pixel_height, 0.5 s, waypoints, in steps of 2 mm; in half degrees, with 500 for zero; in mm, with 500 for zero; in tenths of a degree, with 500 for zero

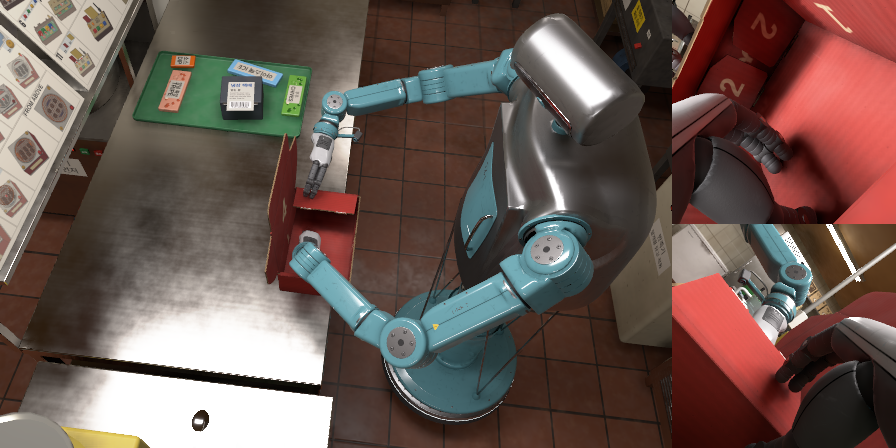R -9 1169 862, -29 79 -54, -9 -58 -81, 60, tips 15 9 124, 21 83 125, 4 85 125. L -28 1247 696, -24 97 6, -13 3 -99, 44, tips 13 -20 124, 20 -81 125, 4 -78 125. Base. Camera 2115, 4 84 54, 100 -4 0

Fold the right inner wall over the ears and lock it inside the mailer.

R310201458559501495501t500500500i500503500m500500500 L302263427497500500505t502505501i501501501m500500500 B500500500
